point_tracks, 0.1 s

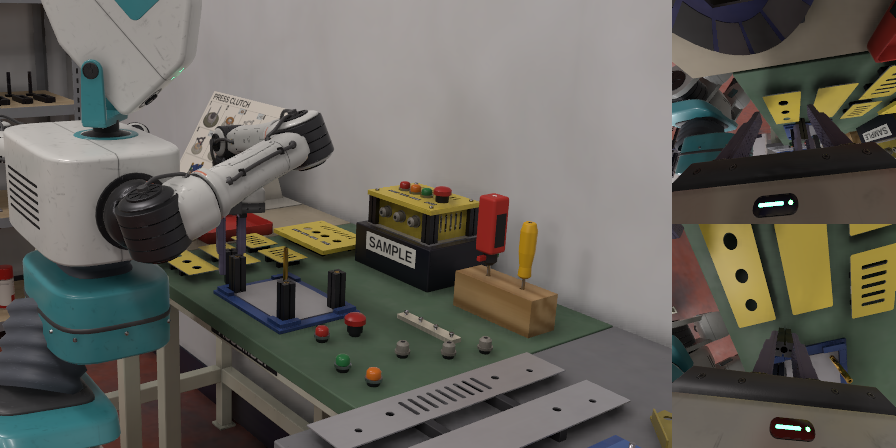R -212 88 1728, -4 96 28, 97 -4 25, 24. L -350 29 1835, 40 85 -35, 80 -14 58, 85. Base. Camera 598, 3 -96 -27
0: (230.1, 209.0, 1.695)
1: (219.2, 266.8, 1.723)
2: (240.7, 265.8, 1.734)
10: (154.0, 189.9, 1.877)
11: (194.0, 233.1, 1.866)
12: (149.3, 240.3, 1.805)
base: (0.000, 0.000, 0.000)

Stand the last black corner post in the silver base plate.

0: (230.3, 205.5, 1.694)
1: (224.9, 263.2, 1.724)
2: (235.5, 262.7, 1.729)
10: (154.1, 189.9, 1.877)
11: (194.2, 233.1, 1.866)
12: (149.5, 240.3, 1.805)
